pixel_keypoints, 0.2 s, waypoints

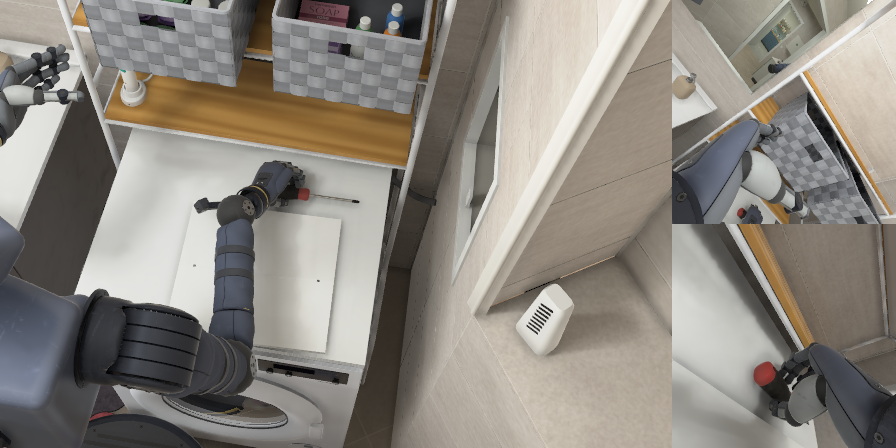R -109 -74 1662, 41 24 88, 15 -97 20, 31, tips 15 21 124, 21 68 126, 4 65 125, -12 59 122, -28 63 109. L -410 -228 1171, 90 -33 28, 43 69 -59, 96, tips 15 12 123, 21 -106 124, 4 -106 125, -13 -107 122, -28 -104 102. Camera 1442, 6 -49 -87

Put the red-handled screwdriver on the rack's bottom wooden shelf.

R422423500448458501450437499t501511498i500494498m500499499r500503499l500501500 L153308500241309500224244500
